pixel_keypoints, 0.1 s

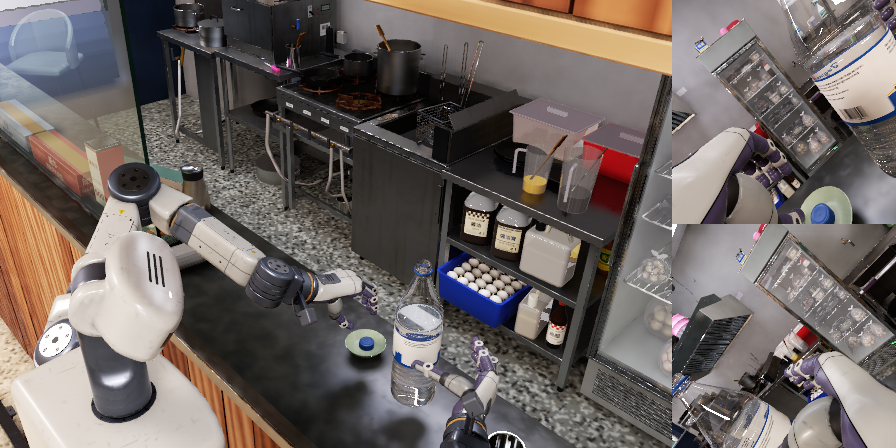R 188 218 1092, -44 -47 77, 90 -22 38, 96, tips 15 -12 123, 21 106 124, 4 106 126, -13 107 122, -28 104 103. L 48 182 1296, 38 67 64, -81 57 -12, 37, tips 15 -21 124, 20 -72 125, 4 -73 125, -12 -73 122, -28 -75 109. Base. Camera 925, 0 -85 -52

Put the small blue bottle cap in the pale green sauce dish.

R666778478t500499500i500501500m500501500r500500500l500500500 L492563481507631483528608482t500499500i500500500m500500500r500500500l500500500 B500500500
